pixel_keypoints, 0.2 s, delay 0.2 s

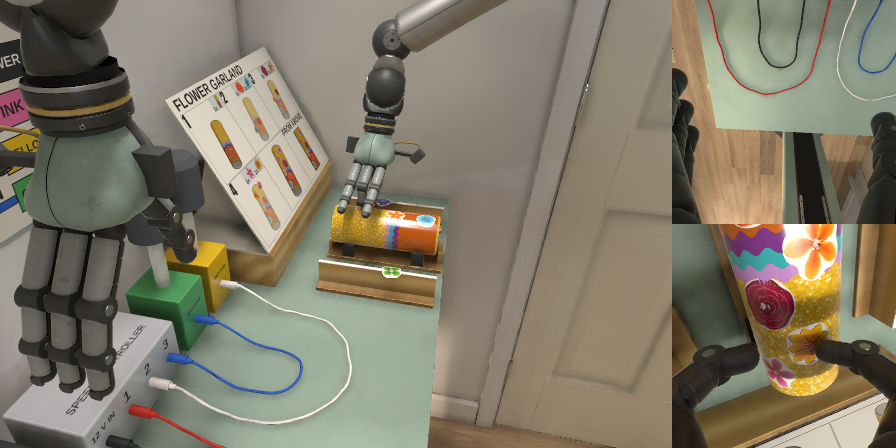R 61 -34 956, -14 96 25, -30 20 -93, 37, tips 0 -26 129, 23 102 129, 0 29 131, -23 100 131. L -159 60 381, 0 86 52, 25 -50 83, 126, tips 0 76 145, 23 -74 147, 0 -74 147, -23 -74 147. Base. Camera 556, 0 -85 -52

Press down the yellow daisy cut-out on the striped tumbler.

R538378492533464495525472489t500496500i500501500m500500499r500502498 L262402499348536499236713500 B500500500
